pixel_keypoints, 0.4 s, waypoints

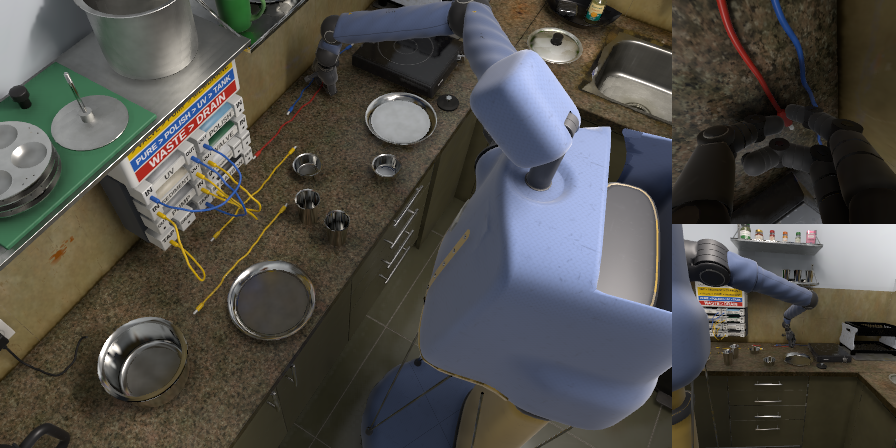R -43 -522 2129, -6 10 99, -49 -87 6, 0, tips 0 -11 167, 15 10 175, -15 -25 119. Base. Camera 1502, 0 -55 -83

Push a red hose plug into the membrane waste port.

R489271501489292501486286501t500525489i500481491m500500500 B500500500
